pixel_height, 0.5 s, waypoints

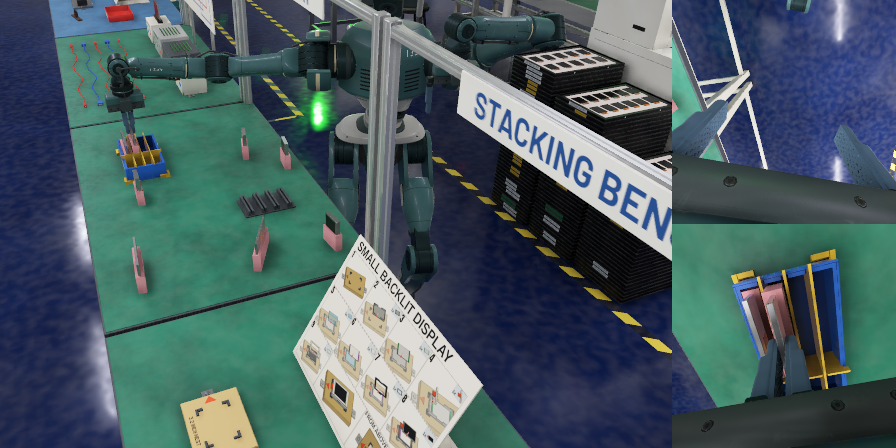R -656 853 1842, 0 100 0, 92 0 39, 5. L 303 648 1532, 0 100 0, 100 0 3, 110. Base. Camera 960, 0 55 83, 100 0 0

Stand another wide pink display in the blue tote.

R130132093500500500495 L450107312 B500500500
